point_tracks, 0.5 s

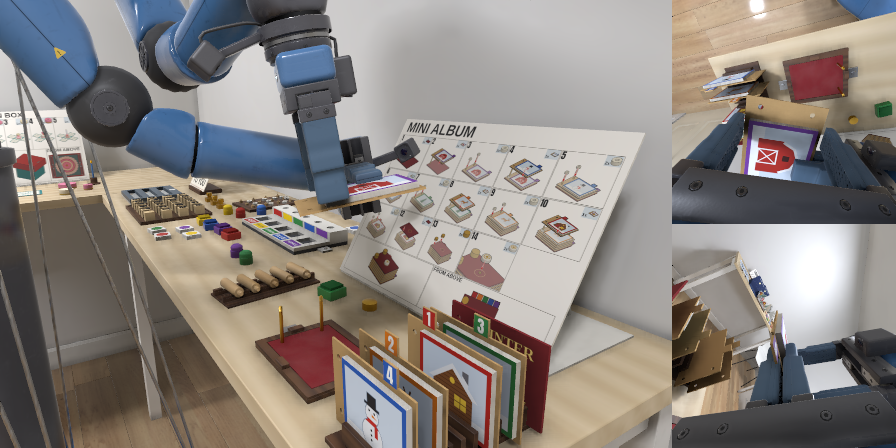R 35 -42 529, 14 18 -97, -19 -96 -20, 7. L -11 -41 491, 19 96 21, -14 -19 97, 88. Base. Camera 317, -2 -97 -26
0: (348.8, 174.4, 0.646)
1: (369.9, 196.0, 0.532)
2: (365.3, 171.4, 0.527)
10: (299.0, 57.8, 0.465)
11: (318.4, 176.7, 0.543)
12: (331.2, 188.2, 0.438)
base: (0.000, 0.000, 0.000)

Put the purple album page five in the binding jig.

0: (348.7, 174.4, 0.646)
1: (369.8, 195.9, 0.532)
2: (365.3, 171.4, 0.527)
10: (299.6, 63.0, 0.466)
11: (319.6, 181.7, 0.537)
12: (330.8, 192.7, 0.445)
